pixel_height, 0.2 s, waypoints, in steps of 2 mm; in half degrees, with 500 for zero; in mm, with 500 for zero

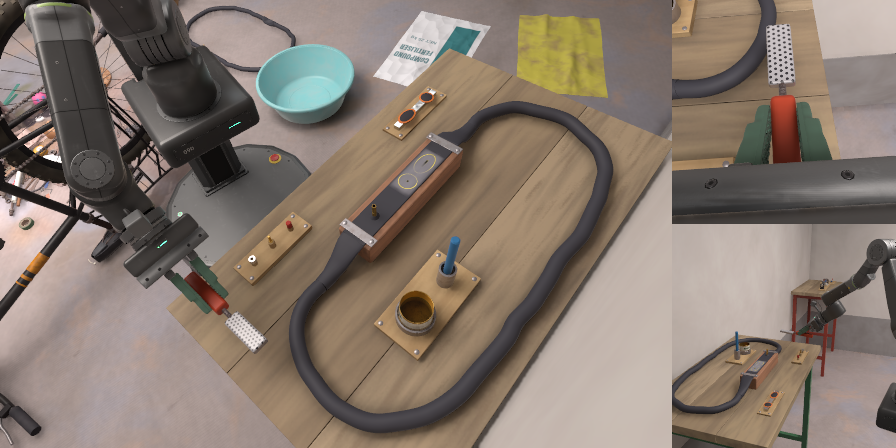R -248 577 242, 56 63 -54, -68 -3 -74, 21. Camera 1462, -9 84 53, 99 11 0

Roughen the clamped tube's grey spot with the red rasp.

R232268454496506497479
